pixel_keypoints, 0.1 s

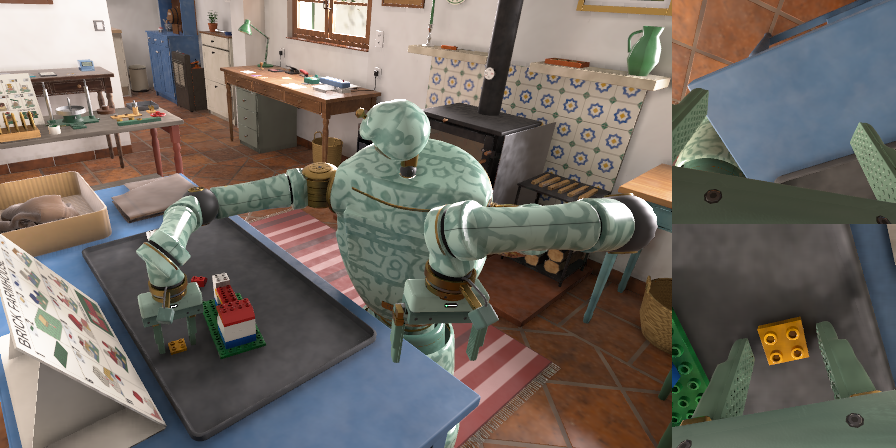R -324 240 904, -5 89 45, -88 17 -43, 49. L 151 196 682, -5 89 45, -99 -1 -10, 110. Base. Camera 664, 4 -89 -46

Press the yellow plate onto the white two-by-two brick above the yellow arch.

R334603500359668500323683500 L609592500 B500500500
